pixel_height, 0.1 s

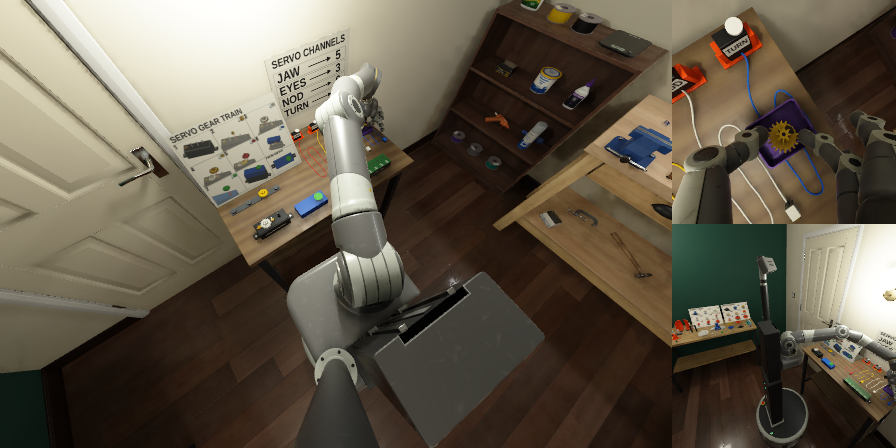R 133 774 948, 5 95 31, 100 -5 -1, 38, tips 0 -33 175, 30 94 176, 0 29 177, -30 94 176. Base. Camera 821, 0 89 45, 100 0 0

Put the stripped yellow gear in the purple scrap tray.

R362124036500501500486t500508498m500489497r500500500 B500500500
